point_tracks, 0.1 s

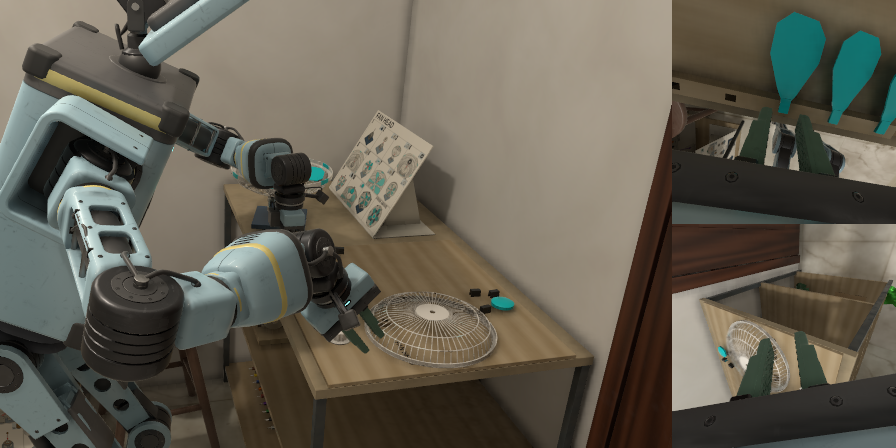R 53 182 1113, 47 66 58, -72 67 -19, 23. L -115 71 1625, -7 92 38, 29 38 -88, 26. Base. Camera 754, 7 -93 -37
0: (332.3, 291.4, 1.043)
1: (377.4, 327.2, 1.117)
2: (358.2, 346.3, 1.109)
10: (288.2, 205.7, 1.580)
11: (288.3, 257.8, 1.605)
12: (283.7, 249.5, 1.645)
base: (0.000, 0.000, 0.000)

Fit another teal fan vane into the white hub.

0: (332.3, 291.5, 1.043)
1: (377.4, 327.3, 1.117)
2: (358.2, 346.4, 1.109)
10: (288.1, 208.6, 1.582)
11: (288.1, 260.5, 1.607)
12: (283.6, 252.2, 1.648)
